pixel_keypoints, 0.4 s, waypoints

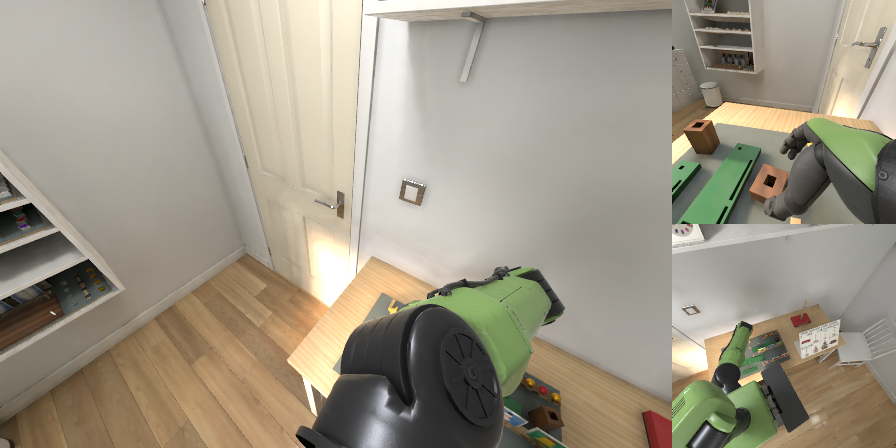R 249 361 764, -32 91 26, -73 -41 55, 64, tips 15 7 124, 23 86 126, 6 86 125, -10 40 66. Base. Head -60 39. Camera 837, 0 -78 -63

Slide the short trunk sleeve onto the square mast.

R580631510577679536559656528t499500501i500500500m500500500r500500500 E500500
